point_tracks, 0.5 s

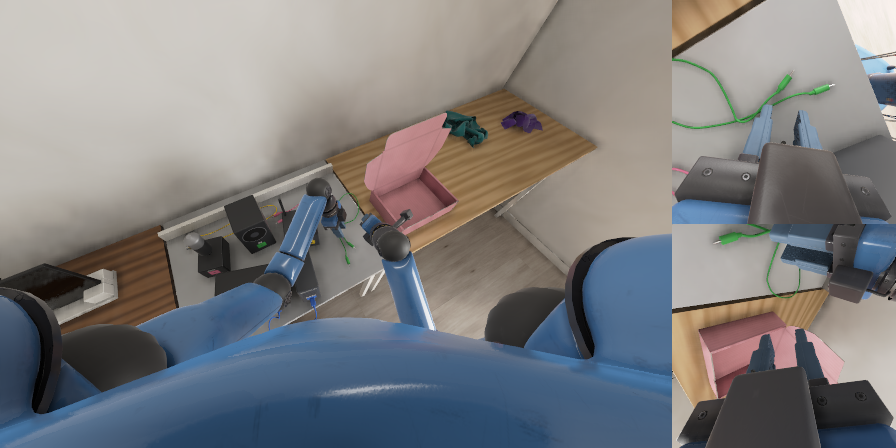R 113 -8 750, -11 -27 96, -74 -62 -26, 28. L 17 25 850, 31 57 76, -21 82 -53, 29. Base. Camera 860, 0 -49 -87
0: (379.4, 231.8, 0.635)
1: (373.7, 225.1, 0.756)
2: (363.7, 216.2, 0.744)
10: (329.1, 210.1, 0.759)
11: (338.3, 235.0, 0.837)
12: (340.9, 224.2, 0.863)
base: (0.000, 0.000, 0.000)

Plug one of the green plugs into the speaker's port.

0: (383.3, 230.8, 0.634)
1: (376.2, 224.6, 0.755)
2: (366.7, 215.2, 0.742)
10: (341.0, 216.0, 0.798)
11: (344.6, 241.0, 0.873)
12: (352.3, 232.4, 0.892)
